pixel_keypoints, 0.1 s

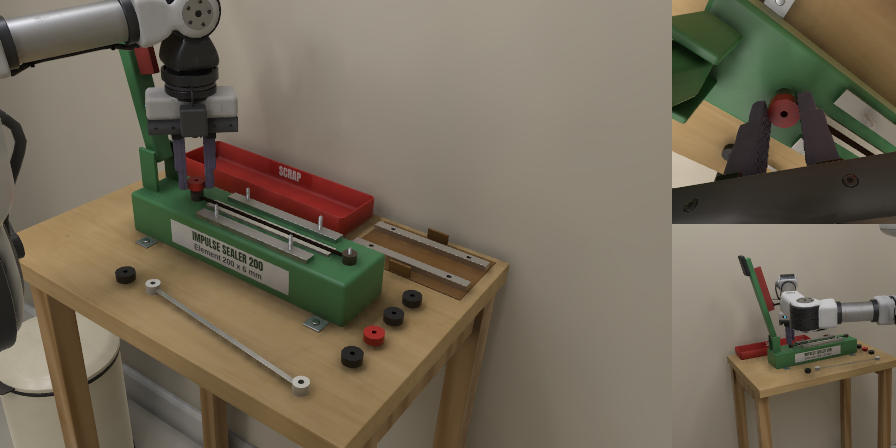R -188 -61 890, -5 87 49, 97 -7 23, 24. Base. Camera 487, 5 -87 -49

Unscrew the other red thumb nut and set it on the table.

R355302500340432499381429501 B500500500
